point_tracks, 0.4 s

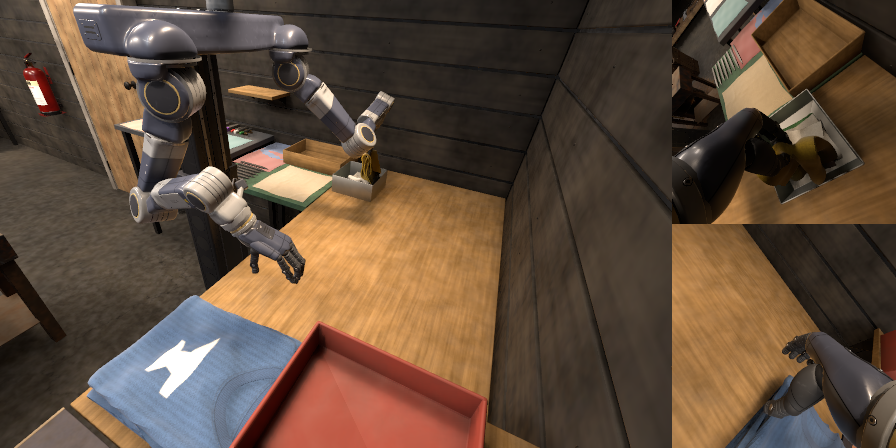R -138 106 705, -5 83 55, 100 6 0, 80, tips 15 -1 124, 21 94 125, 4 94 125, -13 95 122, -27 92 108. L 143 -316 1379, 20 88 43, 87 4 -50, 4, tips 9 -39 123, 21 -56 125, 4 -60 125, -13 -54 122, -27 -55 109. Base. Camera 1469, 5 -83 -55
0: (272.2, 226.1, 0.638)
1: (253.7, 267.6, 0.705)
2: (297.0, 270.3, 0.705)
3: (0.015, -0.001, 0.124)
4: (0.021, 0.094, 0.125)
5: (0.004, 0.094, 0.125)
6: (-0.013, 0.095, 0.122)
7: (-0.027, 0.092, 0.108)
10: (362.2, 126.0, 1.327)
11: (369.0, 152.8, 1.373)
12: (364.2, 153.2, 1.385)
13: (0.009, -0.039, 0.123)
14: (0.021, -0.056, 0.125)
15: (0.004, -0.060, 0.125)
16: (-0.013, -0.054, 0.122)
17: (-0.027, -0.055, 0.109)
base: (0.000, 0.000, 0.000)

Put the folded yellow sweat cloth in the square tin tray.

0: (272.2, 226.2, 0.638)
1: (253.7, 267.6, 0.705)
2: (297.1, 270.4, 0.705)
5: (0.004, 0.095, 0.125)
7: (-0.028, 0.095, 0.107)
10: (355.6, 129.4, 1.348)
11: (362.7, 155.6, 1.393)
12: (358.8, 156.0, 1.403)
13: (0.017, -0.056, 0.117)
14: (0.020, -0.048, 0.122)
15: (0.004, -0.053, 0.123)
16: (-0.013, -0.052, 0.121)
